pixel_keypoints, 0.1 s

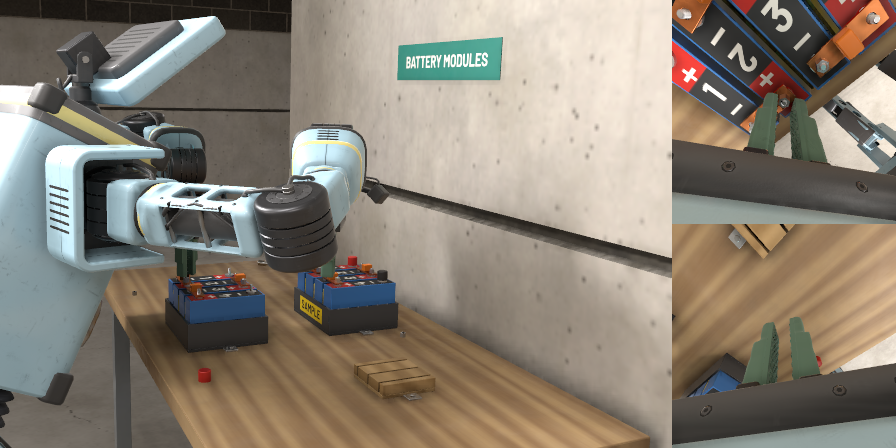R -13 75 1294, -3 99 17, -10 17 -98, 13. L -300 91 1539, -3 98 18, -56 13 -82, 14. Base. Camera 495, 3 -98 -17

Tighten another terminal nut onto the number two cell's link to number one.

R493460500 L350475500347567498354561501
